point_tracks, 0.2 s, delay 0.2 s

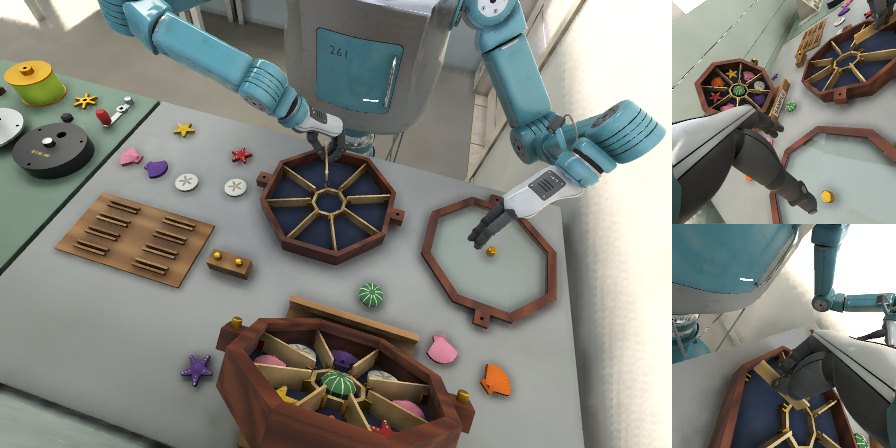R -22 -160 766, 2 53 85, 99 -10 4, 0, tips 15 40 124, 20 54 125, 4 53 126. L 299 4 615, -7 54 84, 86 -39 32, 96, tips 15 12 123, 21 -106 124, 4 -106 125. Base. Camera 629, 7 -54 -84
0: (323.0, 109.9, 0.665)
1: (321.2, 153.3, 0.766)
2: (329.9, 152.5, 0.766)
3: (0.015, 0.040, 0.124)
4: (0.020, 0.054, 0.125)
5: (0.004, 0.053, 0.126)
10: (535.6, 183.0, 0.514)
11: (519.9, 213.0, 0.633)
12: (475.2, 237.7, 0.596)
13: (0.015, 0.012, 0.123)
14: (0.021, -0.106, 0.124)
15: (0.004, -0.106, 0.125)
base: (0.000, 0.000, 0.000)

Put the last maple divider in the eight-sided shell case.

0: (322.5, 111.9, 0.670)
1: (320.7, 154.7, 0.771)
2: (329.3, 153.6, 0.772)
3: (0.017, 0.056, 0.118)
4: (0.020, 0.044, 0.121)
5: (0.004, 0.047, 0.123)
10: (535.5, 183.0, 0.514)
11: (519.8, 213.0, 0.633)
12: (475.1, 237.7, 0.596)
